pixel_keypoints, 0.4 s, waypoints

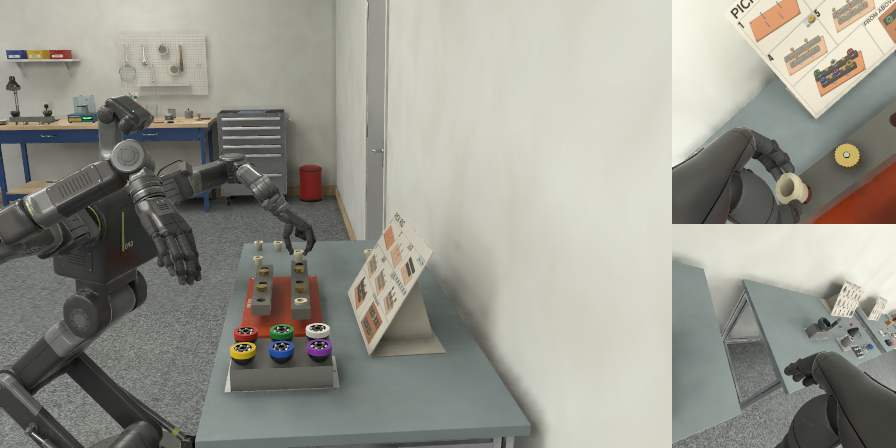R -302 84 1167, 1 96 27, 72 18 -67, 96, tips 15 -12 123, 21 106 124, 4 106 125, -13 107 122, -28 104 102. L -117 84 1933, 0 97 26, -100 0 0, 27, tips 15 -24 124, 24 -66 126, 6 -66 125, -10 -43 56, -22 -42 51. Base. Camera 706, -1 -97 -26

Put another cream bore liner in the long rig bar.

R337473500 L462487501457542501468542501t502483495i499510497m500507497r500500500l500500500 B500500500
